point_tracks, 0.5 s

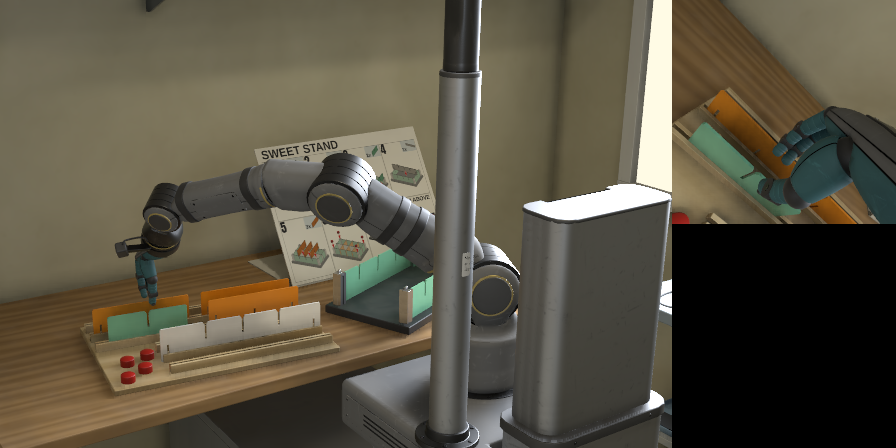R -328 125 1743, 0 95 30, -42 -27 87, 26, tips 13 20 104, 18 59 105, 4 59 105. Base. Camera 1597, 0 -95 -30
0: (144.2, 229.2, 1.707)
1: (151.7, 298.6, 1.723)
2: (145.1, 289.8, 1.763)
3: (0.013, 0.020, 0.104)
4: (0.018, 0.059, 0.105)
5: (0.004, 0.059, 0.105)
base: (0.000, 0.000, 0.000)

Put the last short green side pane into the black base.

0: (142.0, 232.3, 1.707)
1: (149.3, 301.7, 1.723)
2: (142.5, 292.9, 1.762)
4: (0.017, 0.058, 0.105)
